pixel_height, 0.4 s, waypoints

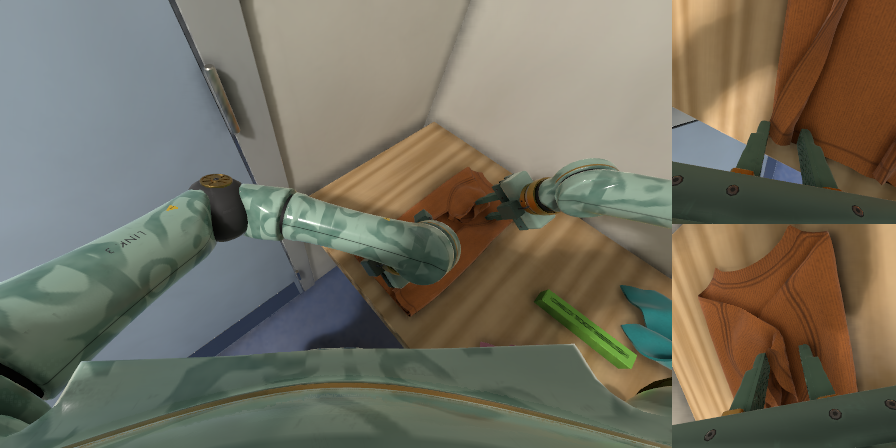R 368 485 325, -13 90 42, 55 42 -72, 34. L 68 489 199, -25 91 33, 55 42 -72, 32. Base. Camera 514, 0 87 50, 100 0 0

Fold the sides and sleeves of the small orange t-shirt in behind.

R487206033499500500510 L366256028499500500504 B500500501
